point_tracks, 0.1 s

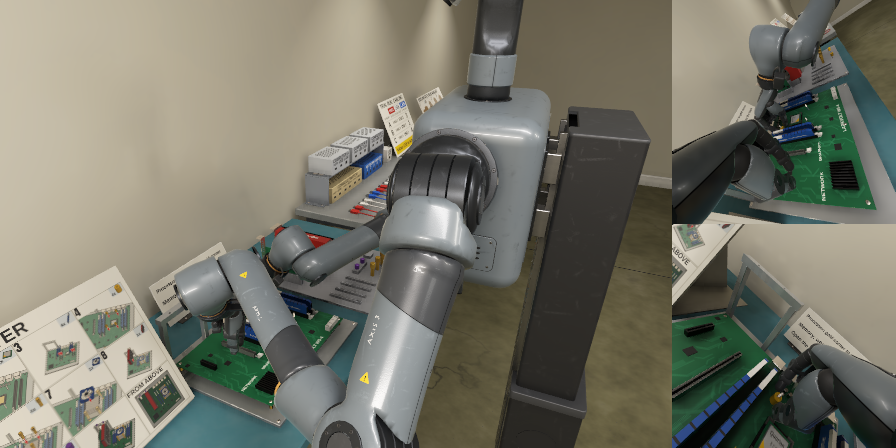R -202 215 1100, -2 91 41, -96 -13 23, 6, tips 16 31 123, 25 62 125, 6 45 63, -14 43 57. L -192 226 892, 0 90 43, 6 43 -90, 0, tips 17 -36 124, 24 -56 125, 6 -44 75, -13 -40 67. Base. Camera 702, 0 -90 -43
0: (246.1, 270.2, 1.051)
1: (254.0, 315.7, 1.097)
2: (243.8, 313.7, 1.103)
3: (0.016, 0.031, 0.123)
4: (0.025, 0.062, 0.125)
5: (0.006, 0.045, 0.063)
6: (-0.014, 0.043, 0.057)
10: (227.5, 288.3, 0.840)
11: (233.2, 345.0, 0.883)
12: (234.6, 338.1, 0.901)
13: (0.017, -0.036, 0.124)
14: (0.024, -0.056, 0.125)
15: (0.006, -0.044, 0.075)
16: (-0.013, -0.040, 0.067)
base: (0.000, 0.000, 0.000)

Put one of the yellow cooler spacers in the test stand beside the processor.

0: (246.0, 261.7, 1.047)
1: (254.2, 307.8, 1.093)
2: (243.4, 305.7, 1.099)
3: (0.016, 0.031, 0.124)
4: (0.025, 0.065, 0.125)
5: (0.006, 0.044, 0.065)
6: (-0.013, 0.042, 0.058)
10: (227.4, 288.4, 0.840)
11: (233.1, 345.1, 0.883)
12: (234.5, 338.2, 0.901)
15: (0.006, -0.044, 0.076)
